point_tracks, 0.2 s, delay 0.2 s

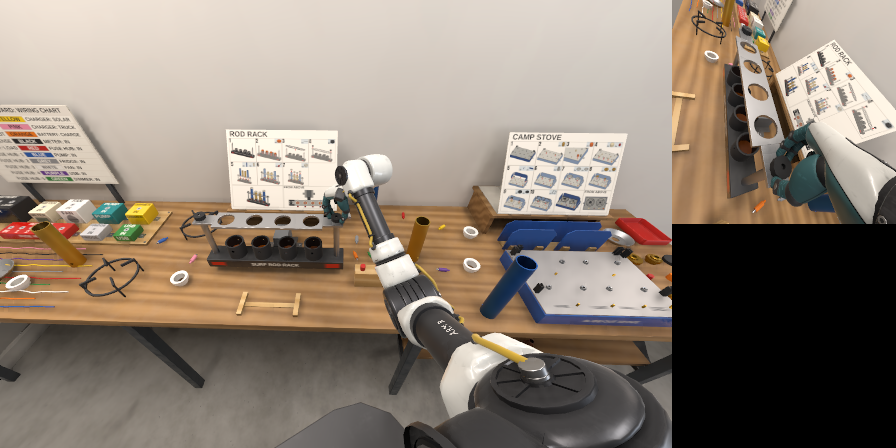R 2 -22 784, 0 74 67, -75 -45 49, 27, tips 14 26 124, 24 68 125, 6 68 126, -10 40 64, -21 39 58. Base. Head -28 42. Camera 763, 0 -74 -67
0: (335.6, 182.9, 0.704)
1: (341.3, 219.3, 0.772)
2: (329.8, 212.6, 0.796)
3: (0.014, 0.026, 0.124)
4: (0.024, 0.068, 0.125)
5: (0.006, 0.068, 0.126)
6: (-0.010, 0.040, 0.064)
7: (-0.021, 0.039, 0.058)
base: (0.000, 0.000, 0.000)
head: (-0.487, 0.733)

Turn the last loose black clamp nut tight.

0: (335.2, 182.7, 0.704)
1: (335.0, 219.2, 0.773)
2: (335.4, 212.5, 0.796)
3: (0.016, 0.038, 0.122)
4: (0.023, 0.062, 0.123)
5: (0.006, 0.061, 0.123)
6: (-0.010, 0.040, 0.061)
7: (-0.020, 0.039, 0.055)
